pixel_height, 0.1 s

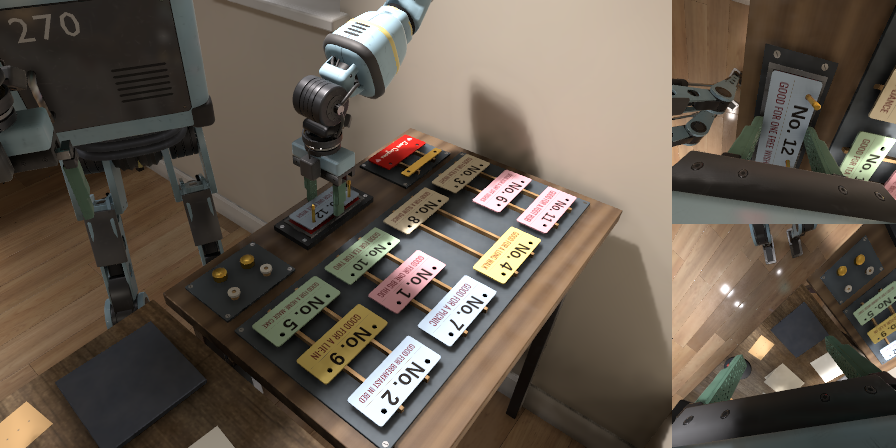R -358 372 461, 0 100 0, 95 0 32, 110. L -30 599 780, 1 100 0, 76 0 -66, 57. Base. Camera 627, -1 64 77, 100 2 0

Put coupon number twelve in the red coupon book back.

R030217254 L324202023500500500494 B500500500
